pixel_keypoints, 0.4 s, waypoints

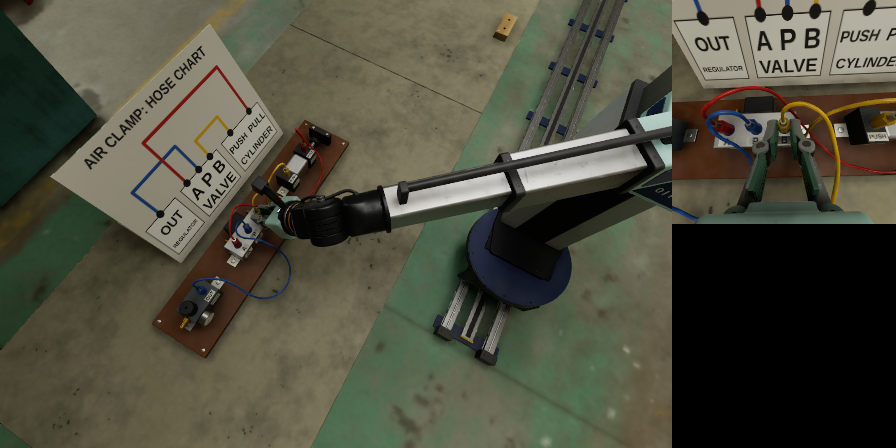R -165 -21 772, -65 -7 75, 50 -79 35, 15. Base. Camera 793, 4 -36 -93

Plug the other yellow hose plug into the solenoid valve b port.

R456490498419498494432472501
